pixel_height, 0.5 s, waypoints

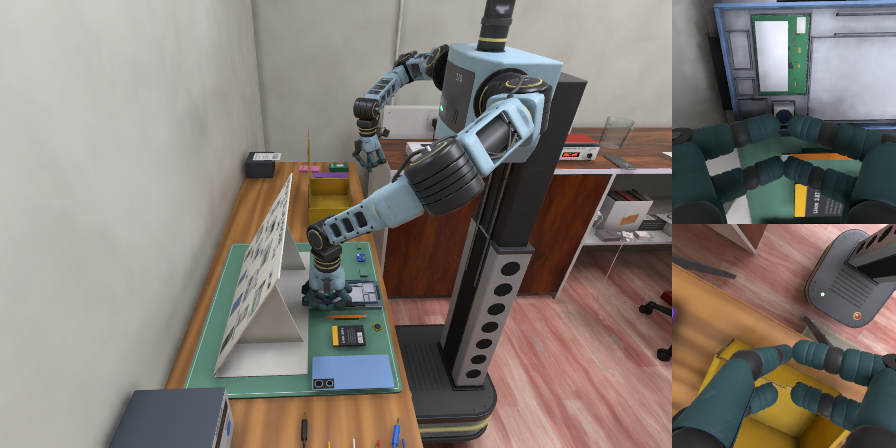R 130 535 1212, 12 99 8, 55 0 -84, 0, tips 1 0 133, 19 13 106, -19 13 105, -19 -12 105. L -12 657 643, 0 100 0, 100 0 2, 4, tips 19 10 108, 19 -10 108, -19 -6 108, -19 6 108. Base. Camera 676, 1 54 84, 100 -2 0

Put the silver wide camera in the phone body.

R369168141500500500500t500500500i500500500m500501500r500501500 L326307016500500500497t500498499i500502498m500502499r500498499 B500500500
